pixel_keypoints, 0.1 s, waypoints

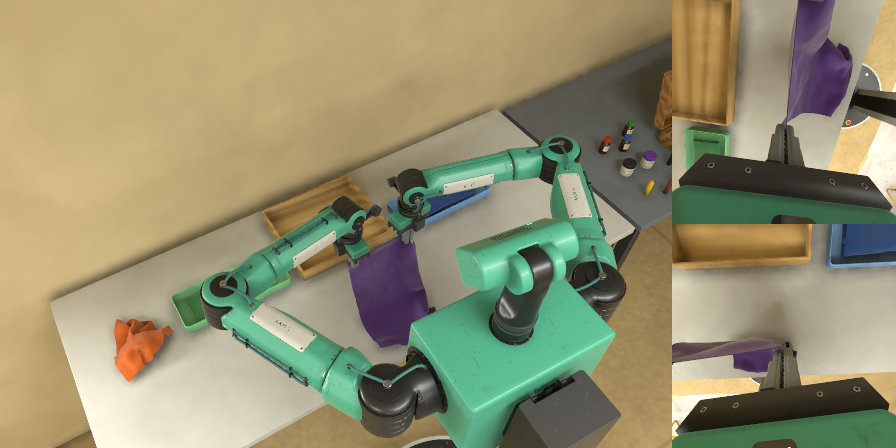R 198 38 1719, 3 63 77, 79 -49 37, 3. L 48 101 1669, 10 60 79, 50 66 -56, 2. Base. Camera 1566, -2 -64 -77

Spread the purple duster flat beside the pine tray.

R581471464577516467581513465 L521510463526554466523548463 B500500500
